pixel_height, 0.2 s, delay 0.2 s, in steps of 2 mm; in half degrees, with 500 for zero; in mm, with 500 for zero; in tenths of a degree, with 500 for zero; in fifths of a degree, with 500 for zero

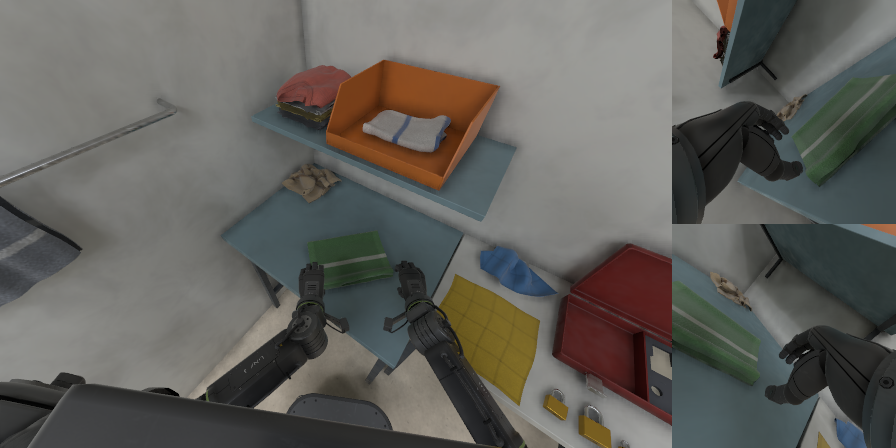R 177 629 318, 0 86 50, -1 -50 86, 42, tips 12 12 104, 17 66 105, 4 67 105, -11 67 102, -23 69 92. L -48 630 315, -1 86 50, 1 50 -86, 42, tips 12 -13 104, 18 -66 105, 3 -67 105, -11 -67 102, -23 -69 92. Base. Head 7 50. Camera 1503, 0 77 64, 100 0 0

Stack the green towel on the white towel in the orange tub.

R398278437500500500501t500500500i500500500m500500500r500500500l500500500 L318279437500500500501t500500500i500500500m500500500r500500500l500500500 B530604368 E500500
